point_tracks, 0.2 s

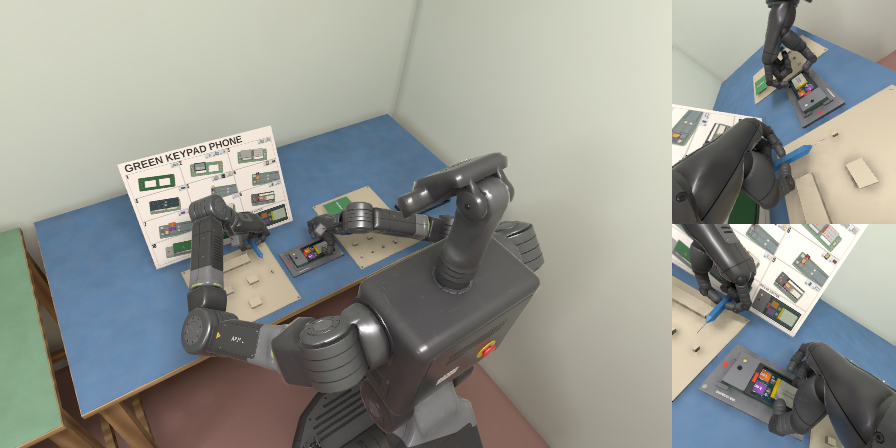R -53 62 1265, -22 73 65, -53 -65 54, 27, tips 16 18 107, 16 76 108, 6 44 74, -10 41 66, -22 39 59. L -236 64 1243, -8 67 74, -79 41 -46, 2, tips 18 -35 106, 18 -58 108, 6 -45 63, -10 -43 56, -22 -42 51. Base. Camera 1015, 9 -67 -74
0: (325.5, 213.9, 1.187)
1: (321.2, 249.8, 1.253)
2: (313.0, 239.0, 1.278)
3: (0.016, 0.018, 0.107)
4: (0.016, 0.076, 0.108)
5: (0.006, 0.044, 0.074)
6: (-0.010, 0.041, 0.066)
7: (-0.022, 0.039, 0.059)
10: (250.1, 217.2, 1.154)
11: (249.3, 247.1, 1.238)
12: (255.9, 243.8, 1.248)
13: (0.018, -0.035, 0.106)
14: (0.018, -0.058, 0.108)
15: (0.006, -0.045, 0.063)
16: (-0.010, -0.043, 0.056)
17: (-0.022, -0.042, 0.051)
base: (0.000, 0.000, 0.000)

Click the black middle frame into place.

0: (325.5, 214.0, 1.188)
1: (321.1, 249.9, 1.253)
2: (312.9, 239.0, 1.278)
6: (-0.010, 0.041, 0.065)
10: (250.2, 217.2, 1.154)
11: (249.7, 247.0, 1.239)
12: (255.8, 244.0, 1.248)
13: (0.017, -0.041, 0.103)
14: (0.019, -0.052, 0.104)
15: (0.006, -0.044, 0.064)
16: (-0.010, -0.042, 0.057)
17: (-0.021, -0.042, 0.051)
